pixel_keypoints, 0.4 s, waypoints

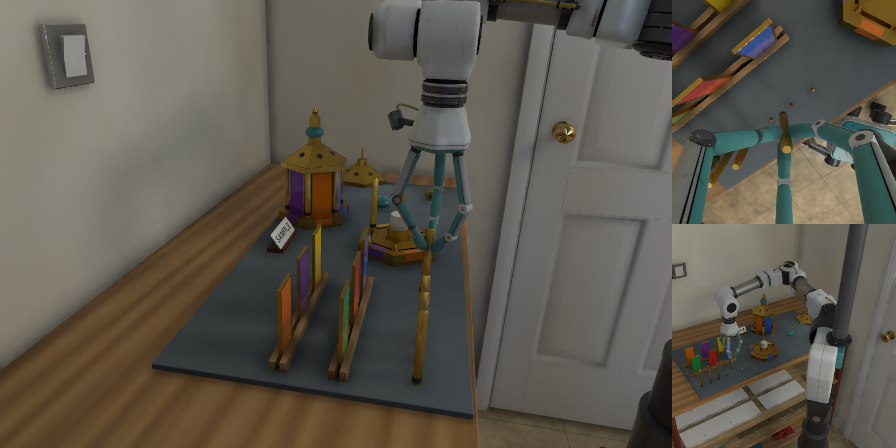R 138 28 739, -2 92 38, 98 -6 20, 7, tips 0 -8 199, 9 6 199, -9 5 199. Base. Camera 441, 2 -92 -38

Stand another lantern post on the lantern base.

R599359694587458685598457682t500509497i486492494m513493494 B500500500
